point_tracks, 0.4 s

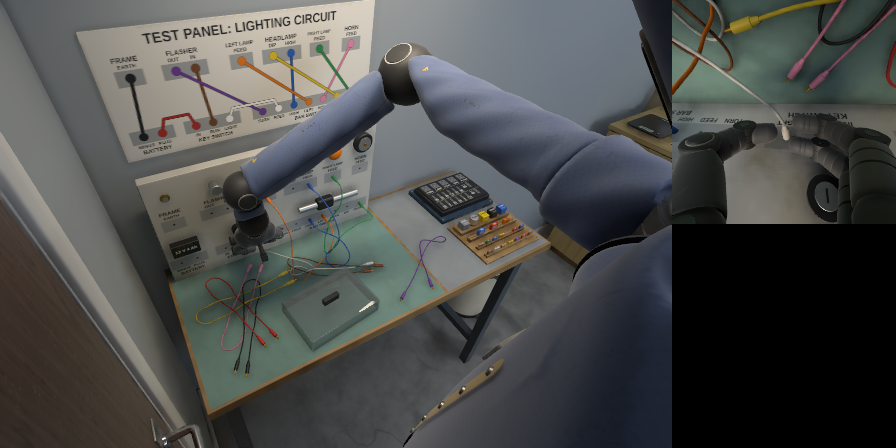R -241 58 1166, -15 25 96, -94 27 -22, 15, tips 0 -19 159, 15 18 160, -15 17 160. Base. Camera 912, 3 -74 -68
0: (254.6, 233.0, 1.052)
1: (262.0, 240.4, 1.170)
2: (250.9, 243.5, 1.163)
3: (0.000, -0.019, 0.159)
4: (0.015, 0.018, 0.160)
5: (-0.015, 0.017, 0.160)
base: (0.000, 0.000, 0.000)

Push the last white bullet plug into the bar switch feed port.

0: (257.5, 226.6, 1.008)
1: (266.1, 238.2, 1.124)
2: (254.7, 241.6, 1.116)
